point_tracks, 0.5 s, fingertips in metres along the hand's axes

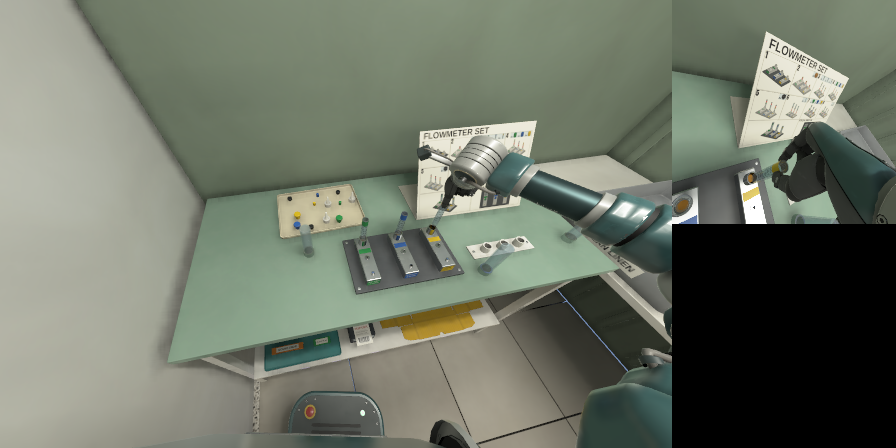R 310 -65 628, 1 64 77, 56 -64 53, 5, tips 15 33 124, 16 60 125, 7 45 63, -10 42 56, -22 41 51. Base. Camera 1477, 0 -64 -77
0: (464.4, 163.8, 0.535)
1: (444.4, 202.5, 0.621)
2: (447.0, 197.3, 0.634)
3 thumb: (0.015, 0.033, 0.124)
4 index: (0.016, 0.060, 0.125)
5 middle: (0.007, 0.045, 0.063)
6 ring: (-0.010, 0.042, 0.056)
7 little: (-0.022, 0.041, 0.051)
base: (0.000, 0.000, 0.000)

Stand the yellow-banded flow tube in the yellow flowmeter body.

0: (463.4, 166.4, 0.540)
1: (443.8, 203.9, 0.627)
2: (445.9, 199.7, 0.638)
3 thumb: (0.016, 0.045, 0.120)
4 index: (0.018, 0.047, 0.120)
6 ring: (-0.010, 0.042, 0.057)
7 little: (-0.021, 0.041, 0.052)
